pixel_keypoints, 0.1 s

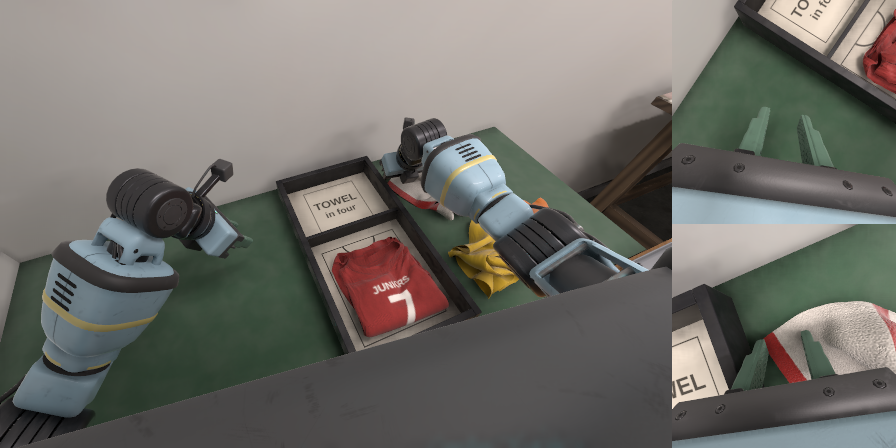R 156 -122 829, -11 24 97, 97 -20 16, 41. L -184 19 579, 21 21 95, 70 65 -30, 35. Base. Head -15 52. Camera 1398, 0 -61 -79

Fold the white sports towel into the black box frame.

R571403505 L361492500 B500500500
